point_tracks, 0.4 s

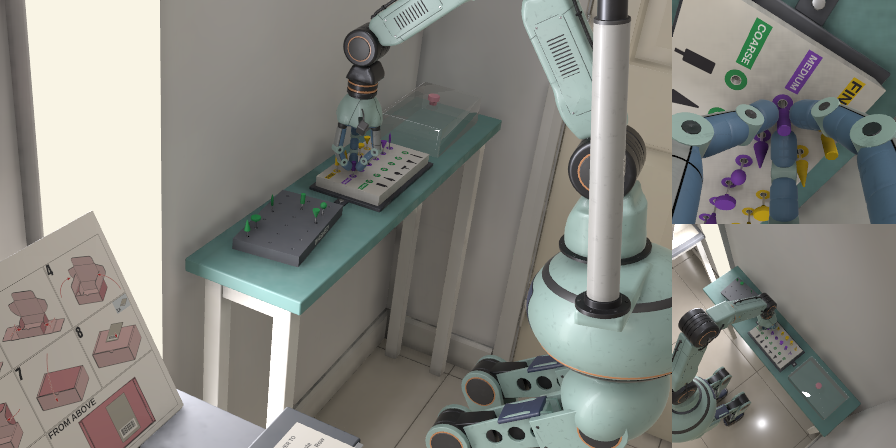R 37 -126 1895, -9 87 49, -88 -30 37, 11, tips 0 -13 146, 11 7 147, -12 7 146. Base. Camera 872, 9 -87 -49
0: (359.2, 106.8, 1.837)
1: (359.7, 163.5, 1.889)
2: (346.5, 159.4, 1.900)
3: (0.000, -0.013, 0.146)
4: (0.011, 0.007, 0.147)
5: (-0.012, 0.007, 0.146)
base: (0.000, 0.000, 0.000)

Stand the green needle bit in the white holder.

0: (359.6, 103.5, 1.833)
1: (360.8, 160.6, 1.885)
2: (346.1, 156.0, 1.898)
3: (0.000, -0.015, 0.146)
4: (0.013, 0.008, 0.147)
5: (-0.013, 0.008, 0.146)
